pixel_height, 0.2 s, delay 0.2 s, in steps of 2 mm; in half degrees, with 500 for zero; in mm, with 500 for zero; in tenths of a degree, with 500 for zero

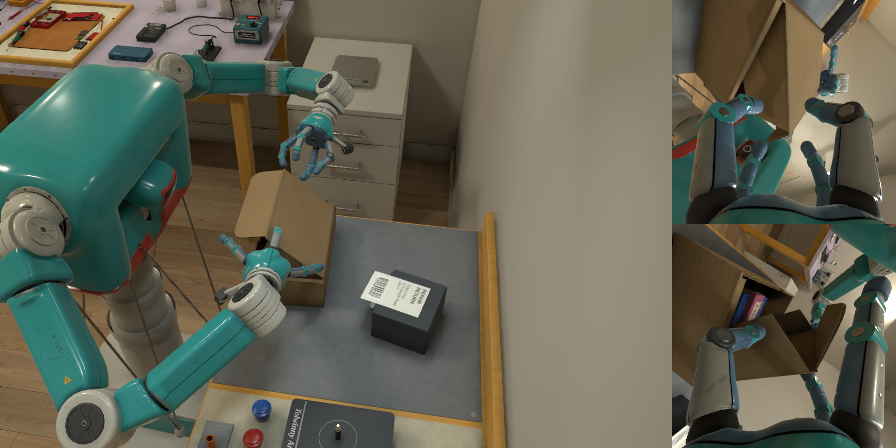R -118 793 785, 0 35 94, 30 -89 33, 55, tips 0 -35 123, 92 0 112, 0 34 122, -96 0 108. L -73 774 1020, -35 35 -87, 92 -3 -38, 62, tips 0 38 123, 37 0 123, 0 -37 123, -37 0 123. Base. Camera 1735, 0 68 73, 100 0 0

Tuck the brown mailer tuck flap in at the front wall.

R269250469505503513520t500488500i504500496m500510500r500500500 L295147510548483516513t500507500i508500500m500492500r492500500 B500500500
